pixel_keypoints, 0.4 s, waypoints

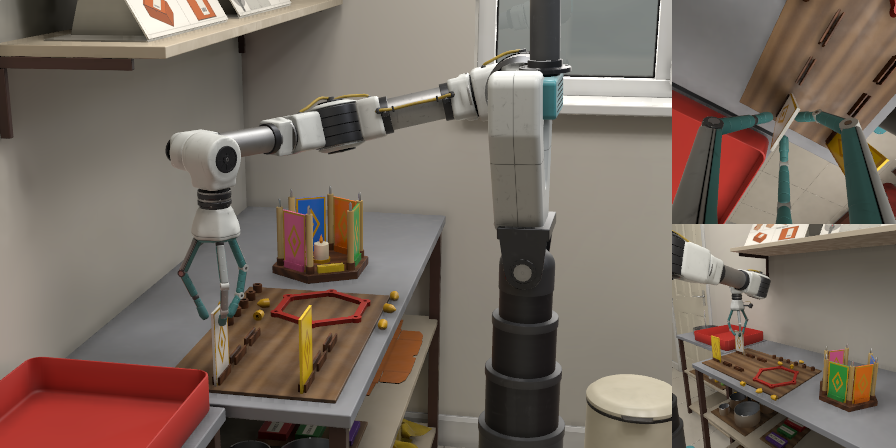R -211 164 1894, 1 96 26, 98 5 -21, 38, tips 0 -26 199, 22 13 199, -22 13 199. Base. Camera 793, -1 -96 -27

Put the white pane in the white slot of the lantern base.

R381540500370633500397636501t500501500i501500500m500500500 B500500500
